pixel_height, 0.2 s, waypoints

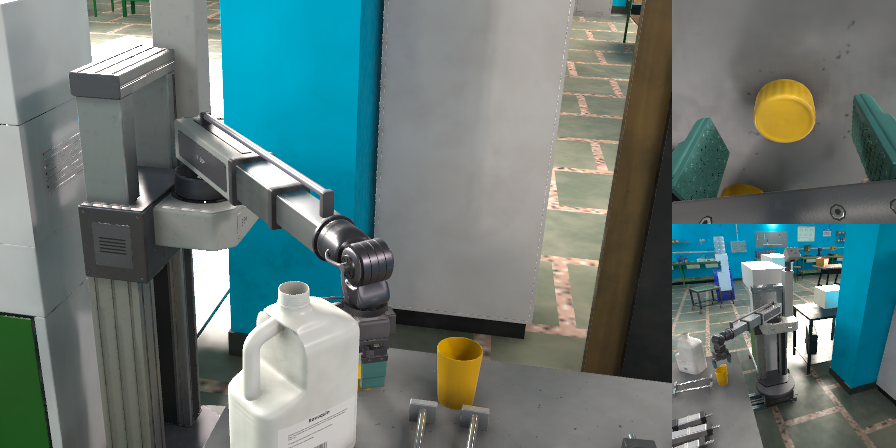R 61 734 1137, 0 100 0, -26 0 97, 94. Base. Camera 773, 1 39 92, 100 -2 0

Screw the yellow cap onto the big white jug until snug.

R362374014 B500500500
